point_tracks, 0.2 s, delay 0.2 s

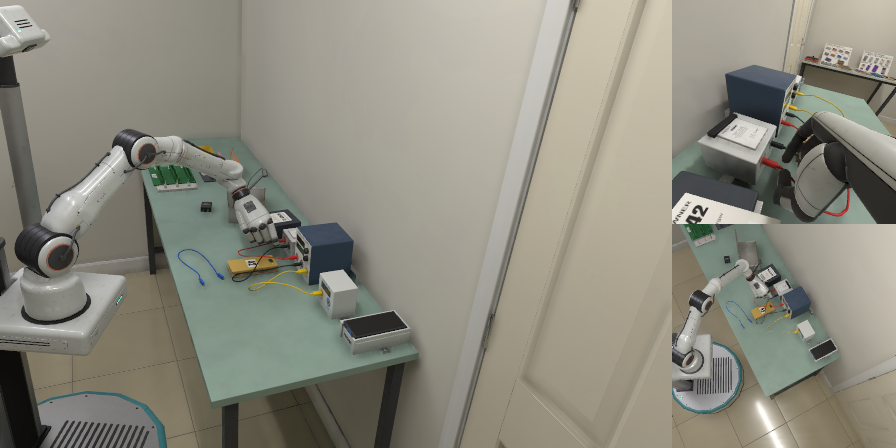R -221 68 1908, 32 79 53, 40 40 -83, 3, tips 21 51 154, 25 86 158, 9 64 89, -15 60 80, -31 53 77. Base. Camera 962, 9 -89 -44
0: (259.8, 215.3, 1.845)
1: (272.0, 240.6, 1.918)
2: (273.9, 243.4, 1.899)
3: (0.021, 0.051, 0.154)
4: (0.025, 0.086, 0.158)
5: (0.009, 0.064, 0.089)
6: (-0.015, 0.060, 0.080)
7: (-0.031, 0.053, 0.077)
base: (0.000, 0.000, 0.000)

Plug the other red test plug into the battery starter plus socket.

0: (259.5, 215.5, 1.844)
1: (271.7, 241.0, 1.916)
2: (273.4, 243.5, 1.899)
3: (0.024, 0.051, 0.155)
4: (0.025, 0.083, 0.157)
5: (0.009, 0.062, 0.104)
6: (-0.014, 0.057, 0.092)
7: (-0.030, 0.054, 0.081)
base: (0.000, 0.000, 0.001)
